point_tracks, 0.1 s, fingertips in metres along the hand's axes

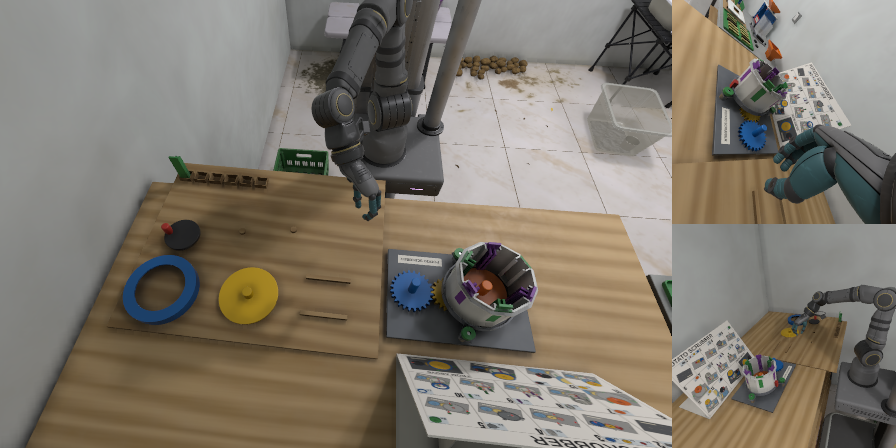R 59 -33 720, -4 63 78, 58 65 -49, 19, tips 13 23 105, 20 56 106, 5 56 106. Base. Camera 1621, 0 -53 -85
0: (369.1, 165.1, 0.627)
1: (356.8, 202.0, 0.729)
2: (368.2, 213.5, 0.710)
3 thumb: (0.013, 0.023, 0.105)
4 index: (0.020, 0.056, 0.106)
5 middle: (0.005, 0.056, 0.106)
base: (0.000, 0.000, 0.000)

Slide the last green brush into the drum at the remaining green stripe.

0: (333.2, 153.7, 0.650)
1: (325.2, 191.2, 0.752)
2: (333.9, 202.7, 0.732)
